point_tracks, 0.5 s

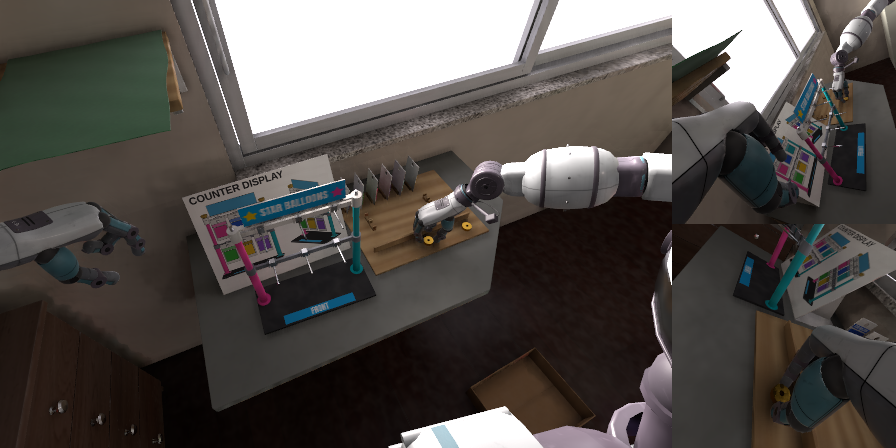R 285 43 1031, 5 63 77, -100 -1 7, 12, tips 22 35 154, 23 82 155, 8 55 93. L -352 62 552, 16 48 86, -53 78 -34, 20, tips 22 -30 153, 23 -86 155, 8 -54 93. Base. Camera 865, -5 -64 -77
0: (435.1, 211.2, 0.938)
1: (433.4, 237.1, 1.030)
2: (422.7, 236.9, 1.032)
3: (0.022, 0.035, 0.154)
4: (0.023, 0.082, 0.155)
5: (0.008, 0.055, 0.093)
10: (57.5, 225.5, 0.449)
11: (111.5, 270.5, 0.546)
12: (129.6, 250.7, 0.559)
13: (0.022, -0.030, 0.153)
14: (0.023, -0.086, 0.155)
15: (0.008, -0.054, 0.093)
base: (0.000, 0.000, 0.000)

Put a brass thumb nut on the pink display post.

0: (435.3, 210.1, 0.934)
1: (431.5, 236.1, 1.026)
2: (424.8, 236.0, 1.028)
3: (0.022, 0.048, 0.150)
4: (0.024, 0.071, 0.152)
5: (0.008, 0.055, 0.087)
10: (57.3, 225.5, 0.449)
11: (111.3, 270.5, 0.546)
12: (129.6, 250.6, 0.560)
14: (0.023, -0.087, 0.155)
15: (0.008, -0.054, 0.094)
